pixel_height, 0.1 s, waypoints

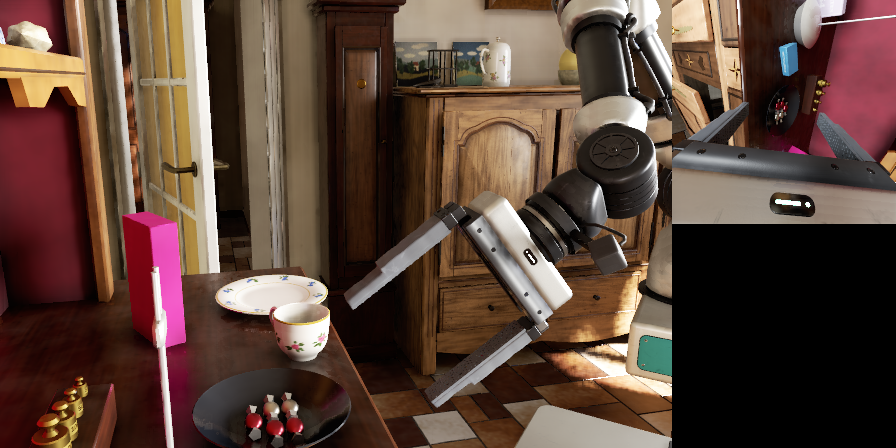R 60 259 551, -79 61 -12, -60 -80 -7, 128. Camera 372, 0 24 97, 100 1 0

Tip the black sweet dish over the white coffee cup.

R409348099501516495500
